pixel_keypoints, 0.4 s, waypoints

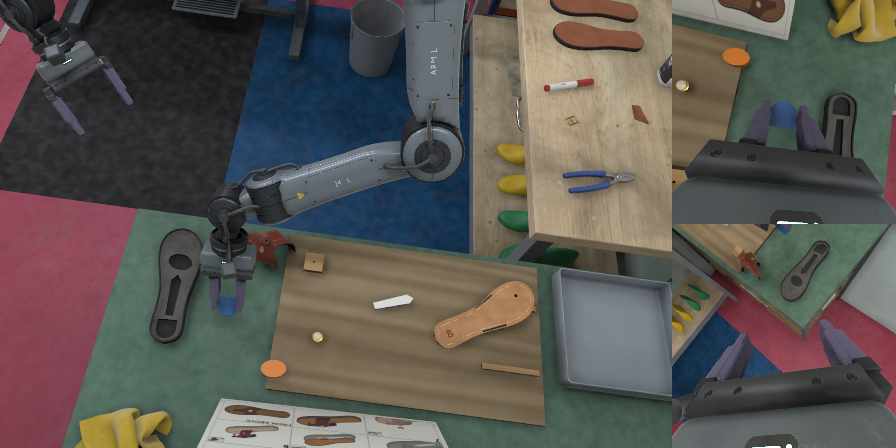R -441 -210 1035, 39 75 54, -74 60 -30, 94. L -209 152 1062, -11 88 47, -99 -11 -3, 37. Base. Camera 1119, 8 -45 -89

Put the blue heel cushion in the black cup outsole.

R226246500 L339554486335633488346634487 B500500500
